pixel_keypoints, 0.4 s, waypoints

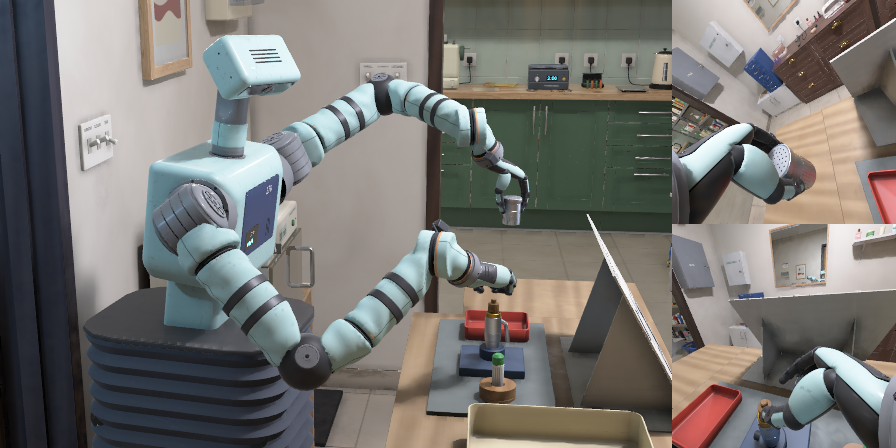R 290 121 1802, 14 44 89, 98 4 -17, 21, tips 13 16 104, 13 63 105, 5 36 62. L 368 -34 2069, 1 97 25, -91 11 -41, 28, tips 13 -20 104, 17 -61 106, 4 -59 105. Camera 729, -1 -97 -24

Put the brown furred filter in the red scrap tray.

R656582518646619517665620517t500502500i500499500m500500501 L675391500666475501679474499t502476492i500517496m501508498
